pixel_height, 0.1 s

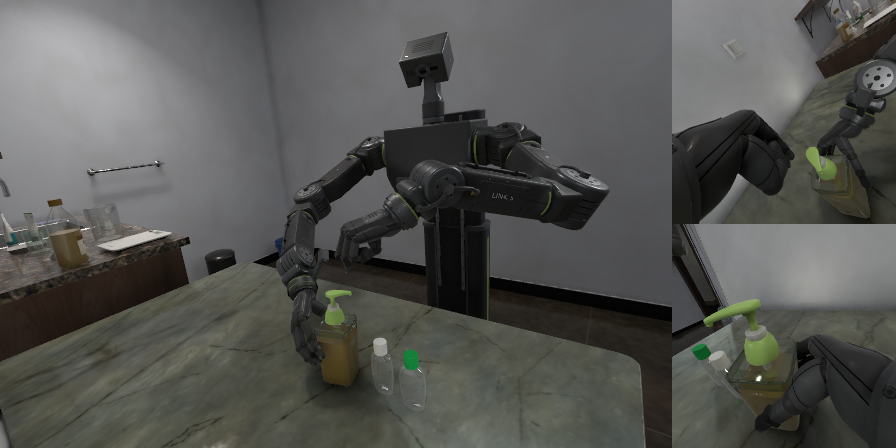R -48 370 558, 66 64 -40, -52 0 -86, 81, tips 13 -8 104, 17 86 105, 3 86 106, -11 86 103, -23 81 89. L 0 220 539, -34 94 3, 93 33 18, 0, tips 17 -37 67, 15 -40 104, 5 -37 62, -8 -33 56, -18 -33 50. Camera 445, -3 25 97, 99 11 0

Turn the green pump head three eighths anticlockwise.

R328337080t500496500i501504499m500504500r500504500l500506497 L358244263500500500500t500500500i500501500m501501500r500500500l500500500
